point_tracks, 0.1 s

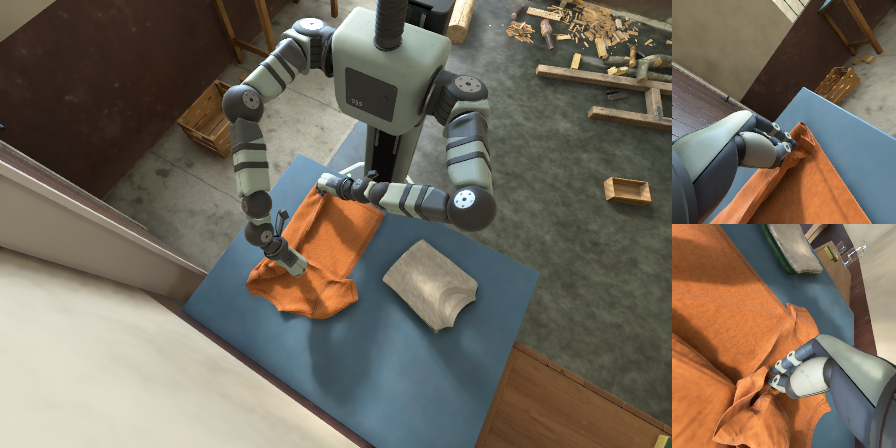R -111 120 916, -7 31 95, 81 58 -12, 0, tips 11 31 104, 18 42 105, 2 39 105, -11 38 102. L -30 -112 1010, -18 24 96, 83 55 2, 0, tips 13 -46 100, 18 -47 105, 3 -39 102, -10 -40 102. Base. Camera 1748, -5 -37 -93
0: (294.8, 255.6, 0.802)
1: (294.1, 262.2, 0.917)
2: (299.6, 266.3, 0.914)
3: (0.011, 0.031, 0.104)
4: (0.018, 0.042, 0.105)
5: (0.002, 0.039, 0.105)
6: (-0.011, 0.038, 0.102)
10: (332.1, 173.7, 0.896)
11: (328.3, 189.9, 1.010)
12: (323.1, 186.4, 1.010)
13: (0.013, -0.046, 0.100)
14: (0.018, -0.047, 0.105)
15: (0.003, -0.039, 0.102)
16: (-0.010, -0.040, 0.102)
base: (0.000, 0.000, 0.000)

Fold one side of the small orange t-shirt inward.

0: (294.7, 255.2, 0.802)
1: (294.0, 261.8, 0.917)
2: (299.4, 265.9, 0.915)
3: (0.015, 0.051, 0.097)
4: (0.016, 0.028, 0.099)
5: (0.004, 0.033, 0.102)
6: (-0.011, 0.039, 0.102)
10: (331.7, 173.6, 0.896)
11: (328.0, 189.8, 1.011)
12: (322.8, 186.3, 1.011)
13: (0.018, -0.068, 0.082)
14: (0.016, -0.024, 0.093)
15: (0.004, -0.035, 0.100)
